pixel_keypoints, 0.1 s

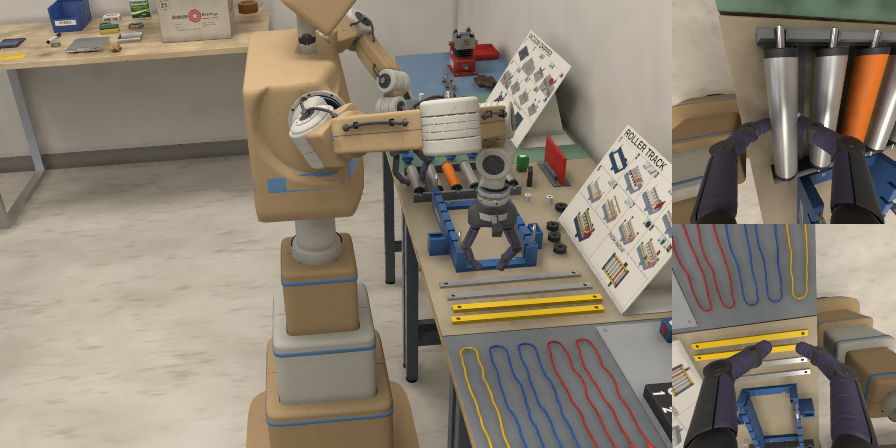R 306 80 1441, 5 86 50, -99 -1 13, 27, tips 0 -22 146, 0 21 147. L 232 -134 2127, 33 81 49, 94 -31 -11, 26, tips 0 22 145, 0 -21 146. Base. Camera 995, -5 -86 -50

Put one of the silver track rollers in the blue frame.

R654480500664558500637558500t500500500i500500500 L566372496582421497572427496t500479492i500530486 B500500500
